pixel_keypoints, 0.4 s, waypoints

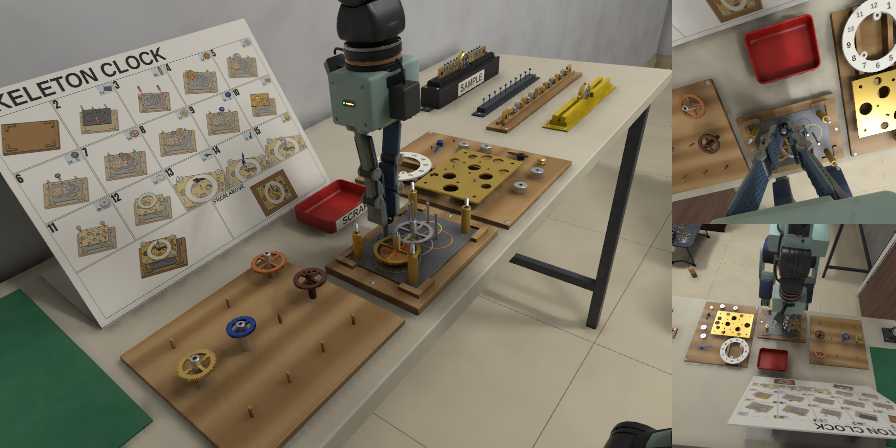R 62 -25 658, 11 84 53, 66 -46 59, 16. Base. Camera 396, -11 -84 -53

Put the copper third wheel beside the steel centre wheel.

R527320476524466476544445482 B501500500
